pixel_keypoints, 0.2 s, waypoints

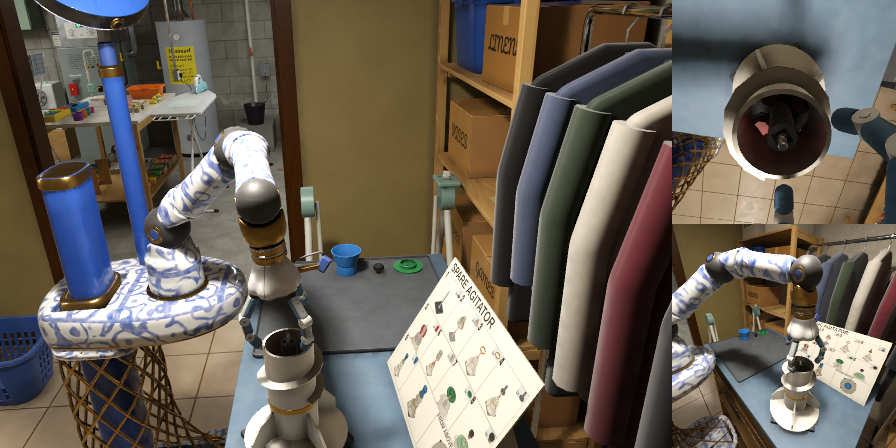R -89 193 961, 14 92 38, -28 40 -87, 117, tips 0 -98 136, 44 25 146, -45 26 147. Base. Camera 803, -4 -92 -39

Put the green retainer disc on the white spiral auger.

R439566505463622508437691503t500494497i500500500m500500500 B500500500
